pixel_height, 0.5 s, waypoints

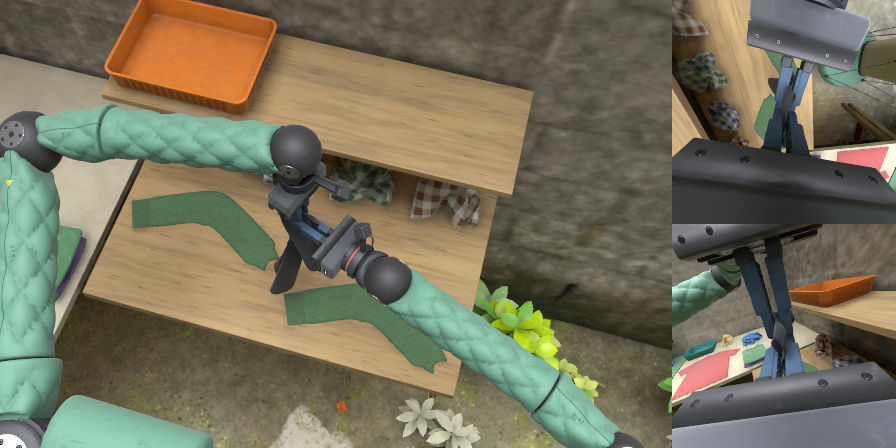R -62 1305 693, -80 0 61, 61 0 80, 6. L -62 1276 692, 0 100 0, -60 0 -80, 7. Base. Camera 1705, 0 89 46, 100 -1 0

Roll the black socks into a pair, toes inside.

R299218400500500500494 L299212429500500500498
